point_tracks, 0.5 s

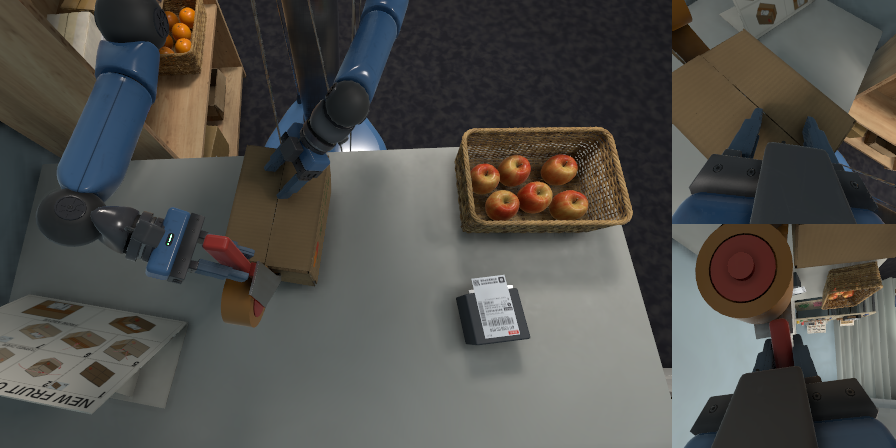R -145 62 539, 86 32 39, 15 -91 39, 26. L -120 -92 732, -63 51 59, -43 -86 28, 60. Base. Camera 879, -3 -30 -95
0: (158.1, 240.2, 0.492)
1: (236.8, 277.9, 0.530)
2: (244.6, 249.3, 0.548)
10: (311.4, 141.9, 0.661)
11: (270.6, 163.5, 0.743)
12: (285.1, 194.7, 0.721)
base: (0.000, 0.000, 0.000)

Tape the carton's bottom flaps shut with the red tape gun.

0: (146.5, 219.6, 0.459)
1: (233.7, 253.3, 0.501)
2: (237.4, 240.2, 0.510)
10: (311.5, 142.6, 0.665)
11: (271.2, 164.1, 0.747)
12: (285.7, 195.1, 0.725)
